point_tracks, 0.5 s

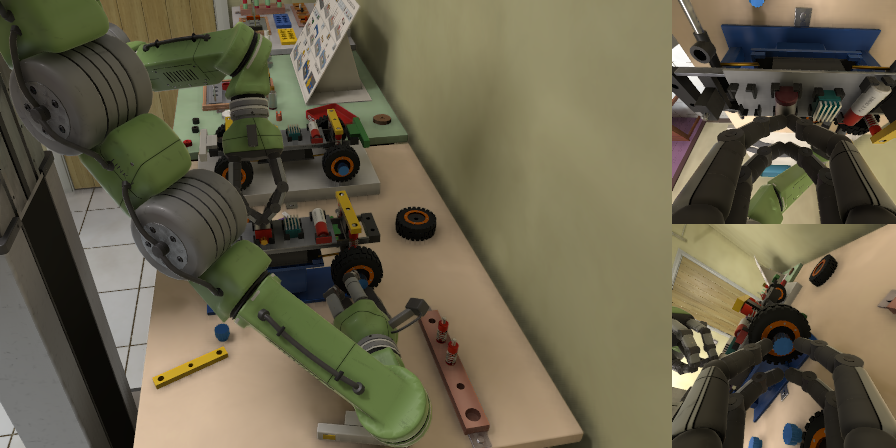R 26 106 862, -16 -40 90, 59 69 42, 22, tips 18 -19 147, 18 19 147, -18 8 143, -18 -8 143. L -118 -13 874, 11 99 2, 98 -11 14, 0, tips 18 8 147, 18 -4 144, -18 -5 147, -18 7 147. Base. Camera 670, 0 -81 -58
0: (368.4, 337.5, 0.754)
1: (343.8, 282.8, 0.853)
2: (359.6, 300.4, 0.871)
3: (0.018, -0.019, 0.147)
4: (0.018, 0.019, 0.147)
5: (-0.018, 0.008, 0.143)
6: (-0.018, -0.008, 0.143)
10: (251.4, 137.7, 0.871)
11: (266.1, 213.7, 0.876)
12: (253.3, 215.1, 0.873)
13: (0.018, 0.008, 0.147)
14: (0.018, -0.004, 0.144)
15: (-0.018, -0.005, 0.147)
16: (-0.018, 0.007, 0.147)
base: (0.000, 0.000, 0.000)

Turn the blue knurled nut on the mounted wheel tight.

0: (377.8, 341.0, 0.761)
1: (348.8, 297.3, 0.868)
2: (378.1, 290.8, 0.870)
3: (0.018, -0.022, 0.146)
4: (0.018, 0.022, 0.146)
5: (-0.018, 0.019, 0.146)
6: (-0.018, -0.019, 0.146)
10: (252.5, 143.7, 0.878)
11: (266.7, 219.1, 0.883)
12: (254.0, 220.4, 0.880)
13: (0.018, 0.002, 0.144)
14: (0.018, 0.003, 0.143)
15: (-0.018, 0.006, 0.142)
16: (-0.018, -0.003, 0.142)
